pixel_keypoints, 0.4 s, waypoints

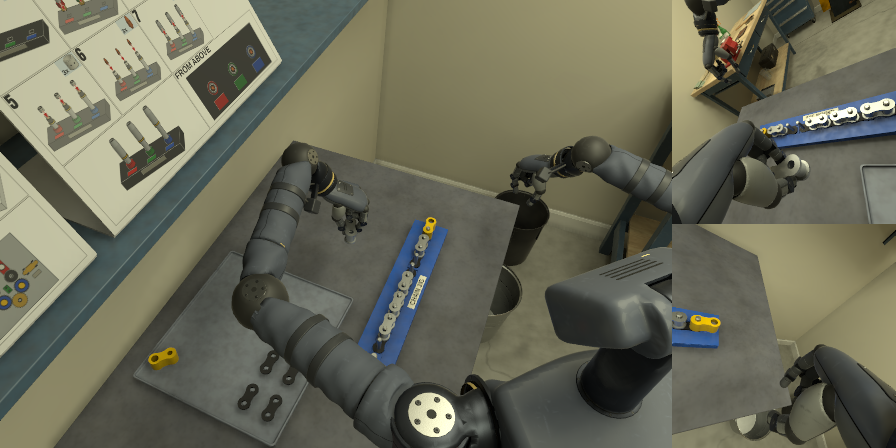R 446 -69 1282, -1 68 73, -50 -64 59, 19, tips 15 24 124, 15 71 125, 7 44 74, -10 40 66, -22 39 60. L 31 13 1204, -2 67 74, -100 5 -6, 0, tips 15 -38 124, 17 -57 125, 6 -45 63, -10 -42 56, -22 -42 50. Base. Camera 1056, 1 -68 -74

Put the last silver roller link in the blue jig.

R699397499690460501680449498t500500500i499500500m500500499r500501500l500500500 L576471530566524530574527525t501492498i501509497m500500500r500500500l500500500 B500500500
